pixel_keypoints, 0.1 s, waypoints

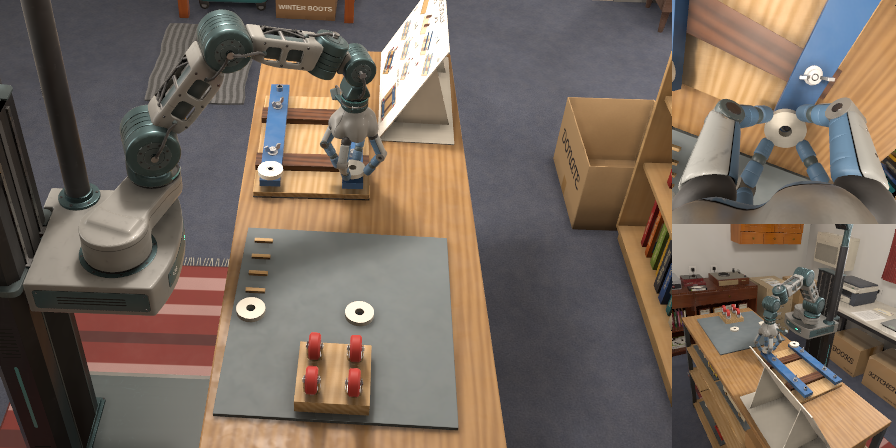R 36 -135 1993, -3 75 66, 94 24 -24, 52, tips 0 -33 157, 35 0 157, 0 38 156, -35 0 158. Base. Camera 1308, 2 -75 -67

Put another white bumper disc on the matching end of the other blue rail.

R518346499504407498527416500t500502499i493500498m501498500r506500499 B500500500
